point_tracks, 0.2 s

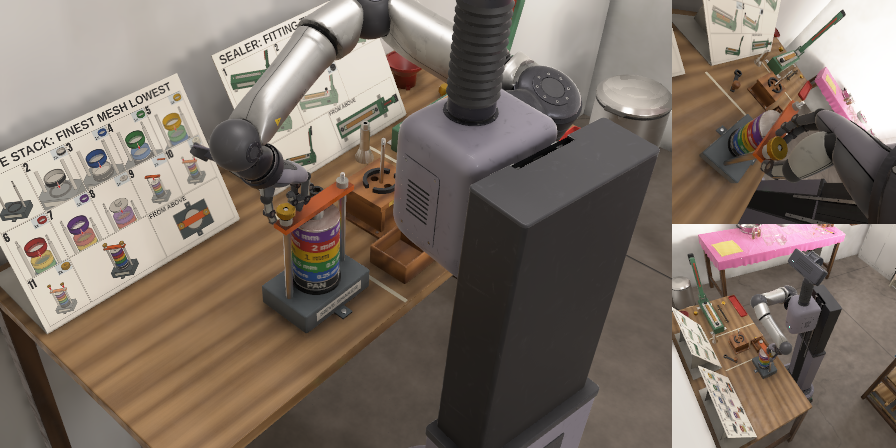R -80 -22 1279, -2 76 65, 68 -47 56, 36, tips 13 15 105, 20 64 106, 5 63 105, -8 34 55. Base. Camera 1054, 1 -76 -65
0: (281.4, 144.7, 1.202)
1: (270.2, 217.2, 1.264)
2: (296.3, 200.5, 1.295)
3: (0.013, 0.015, 0.105)
4: (0.020, 0.064, 0.106)
5: (0.005, 0.063, 0.105)
6: (-0.008, 0.034, 0.055)
base: (0.000, 0.000, 0.000)

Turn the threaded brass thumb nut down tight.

0: (281.0, 145.0, 1.202)
1: (281.1, 220.4, 1.259)
2: (286.8, 197.5, 1.301)
6: (-0.009, 0.034, 0.055)
